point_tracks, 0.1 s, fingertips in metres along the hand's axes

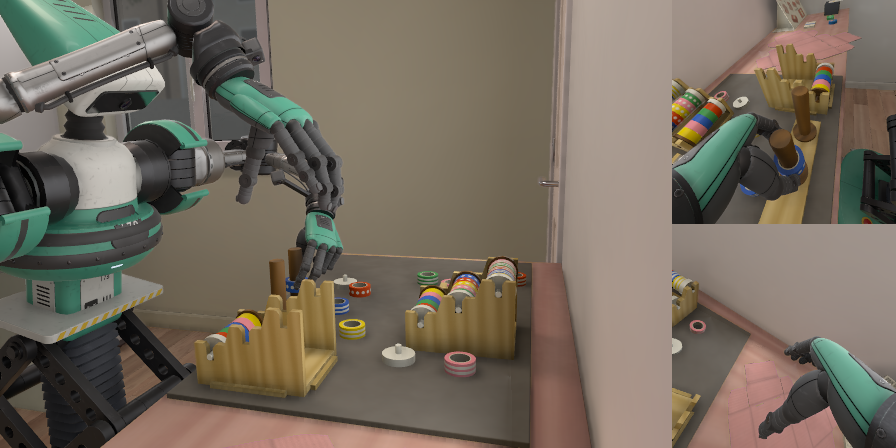R -55 -32 670, 4 98 20, 91 5 -41, 96, tips 15 -12 123, 21 106 124, 4 106 125, -13 107 122, -28 104 102. L -71 107 1126, -35 93 6, -33 -18 93, 41, tips 15 -17 124, 24 -73 126, 7 -73 126, -10 -42 56, -22 -42 51. Base. Camera 1260, -4 -98 -20
0: (280.7, 86.8, 0.645)
1: (243.4, 193.1, 0.693)
2: (332.8, 196.2, 0.646)
3 thumb: (0.015, -0.012, 0.123)
4 index: (0.021, 0.106, 0.124)
5 middle: (0.004, 0.106, 0.125)
6 ring: (-0.013, 0.107, 0.122)
7 little: (-0.028, 0.104, 0.102)
10: (319.8, 220.3, 1.119)
11: (293.7, 274.5, 1.154)
12: (302.4, 283.2, 1.097)
13 thumb: (0.015, -0.017, 0.124)
14 index: (0.024, -0.073, 0.126)
15 middle: (0.007, -0.073, 0.126)
16 ring: (-0.010, -0.042, 0.056)
17 little: (-0.022, -0.042, 0.051)
base: (0.000, 0.000, 0.000)

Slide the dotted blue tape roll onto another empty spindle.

0: (280.7, 86.8, 0.645)
1: (243.4, 193.2, 0.693)
2: (332.8, 196.3, 0.646)
10: (320.4, 233.4, 1.124)
11: (295.7, 288.2, 1.152)
12: (302.2, 295.2, 1.110)
13 thumb: (0.016, -0.020, 0.123)
14 index: (0.024, -0.072, 0.125)
15 middle: (0.007, -0.071, 0.125)
